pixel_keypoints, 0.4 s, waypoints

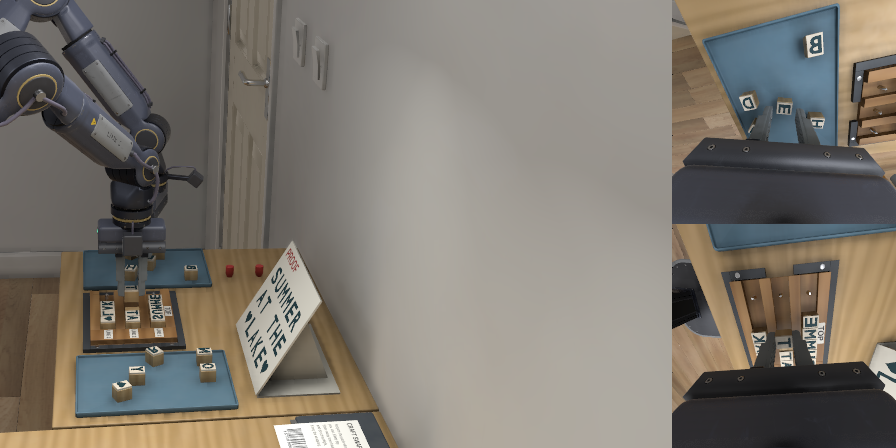R -353 110 1749, -8 94 35, 97 -1 24, 23. L -360 44 1948, -8 93 35, -7 34 -94, 33. Base. Camera 796, 8 -93 -35

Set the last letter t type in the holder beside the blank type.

R296517502290613504302613501 L314457503 B500500500
